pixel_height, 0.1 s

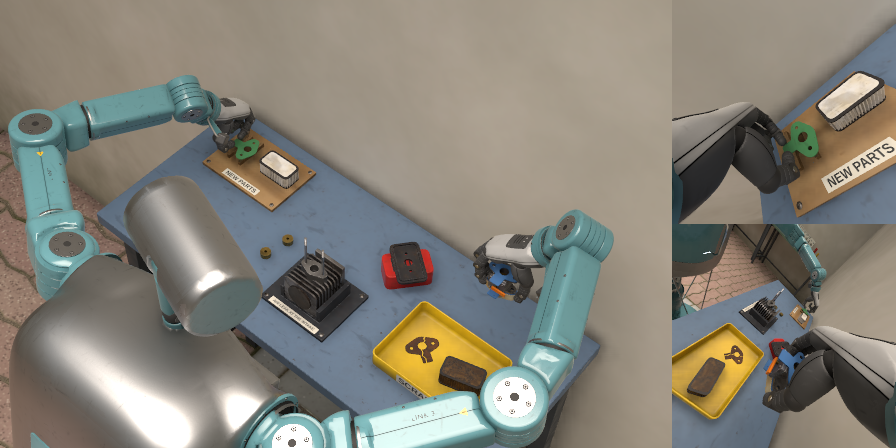R 285 1484 1063, 0 100 0, -77 0 64, 49, tips 14 14 124, 21 78 126, 5 79 125. L -184 1650 1528, 0 100 -1, -60 -1 -80, 5, tips 18 -32 107, 19 -60 108, 7 -44 66. Base. Camera 1680, 1 78 63, 100 -1 0

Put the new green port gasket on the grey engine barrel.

R473284195501501501485t501511499i499493499m500497499 L234131068500500500495t500497499i501503498m500500500 B500500500
